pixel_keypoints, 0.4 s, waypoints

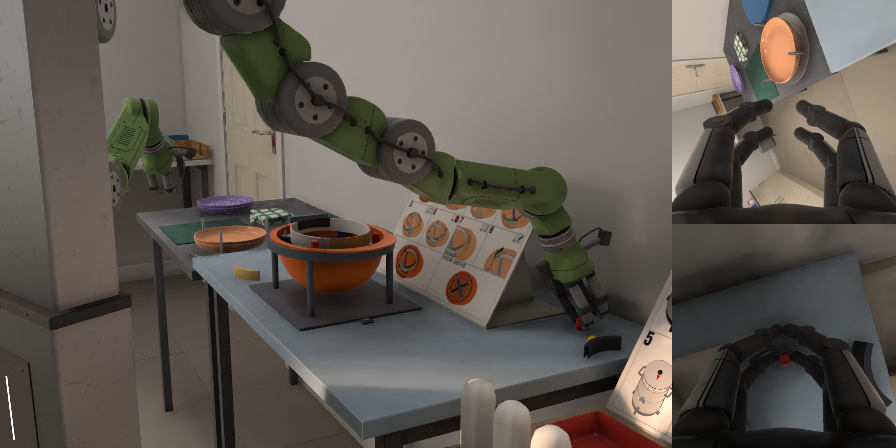R 456 164 1284, 43 86 27, 17 21 -96, 0, tips 18 -8 147, 18 7 147, -18 16 147, -18 -15 147. L -396 -107 1708, 6 46 89, -13 88 -45, 25, tips 19 20 147, 18 -21 147, -18 -21 147, -18 21 147. Base. Camera 1293, -2 -98 -22

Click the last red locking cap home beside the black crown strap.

R727543498t500502499i500496498m500493498r500507498 L322391500333442501338422499i500500500m500500500r500500500 B500500500
